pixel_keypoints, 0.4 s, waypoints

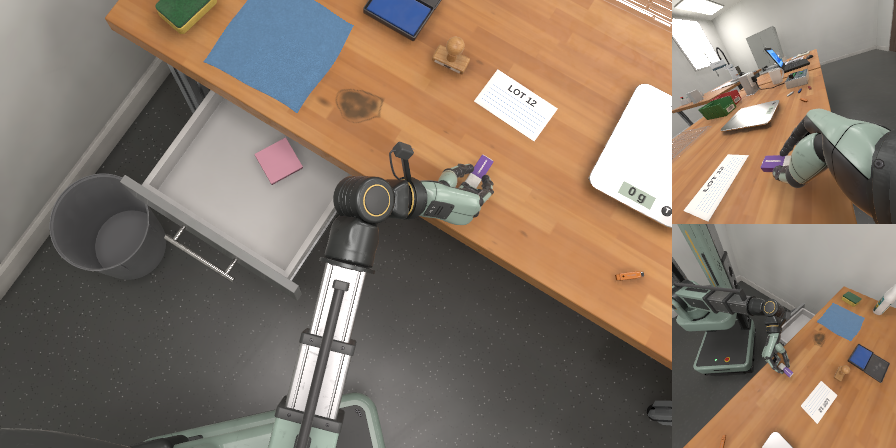R 231 -81 1214, 47 -48 74, 81 57 -14, 6, tips 15 33 124, 16 64 126, 7 44 64, -10 42 56. Camera 1491, -1 -23 -97

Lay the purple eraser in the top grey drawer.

R577497489601438488611449489t502517494i502483495m500501498r500500500
